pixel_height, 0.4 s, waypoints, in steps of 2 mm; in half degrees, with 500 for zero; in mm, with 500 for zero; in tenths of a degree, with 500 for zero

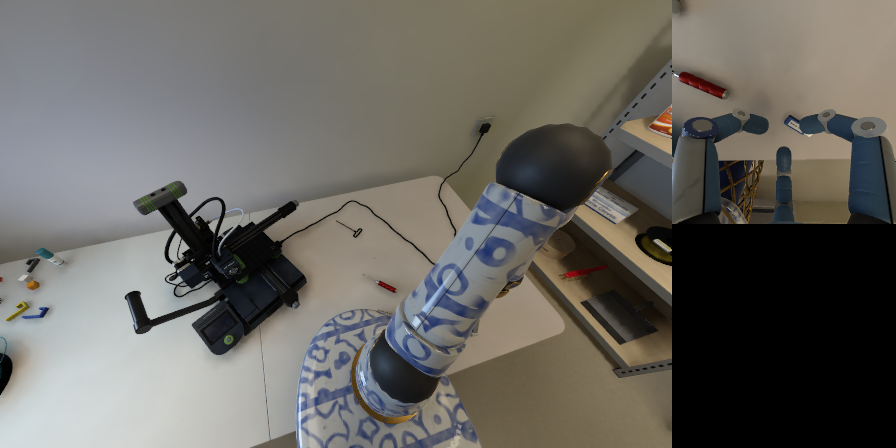R 343 727 247, -5 100 -3, 94 4 -33, 38, tips 0 -27 132, 23 14 133, -23 13 133. Base. Camera 1529, 0 78 63, 100 0 0

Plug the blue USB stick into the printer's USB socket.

R470325400504509493501t500500500i500500500m500500500 B500500500
